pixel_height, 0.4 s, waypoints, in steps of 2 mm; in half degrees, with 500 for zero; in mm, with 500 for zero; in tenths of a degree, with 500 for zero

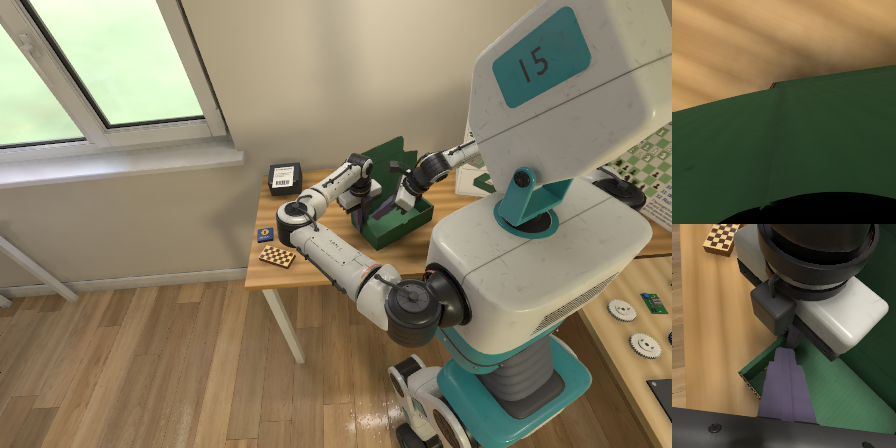R 58 775 733, -56 81 17, 31 2 95, 0. L 8 851 755, 0 100 0, 85 0 52, 8. Base. Camera 1648, -7 74 67, 100 9 0

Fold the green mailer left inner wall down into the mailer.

R369225424504491507502 L361227395500500500498 B500500500
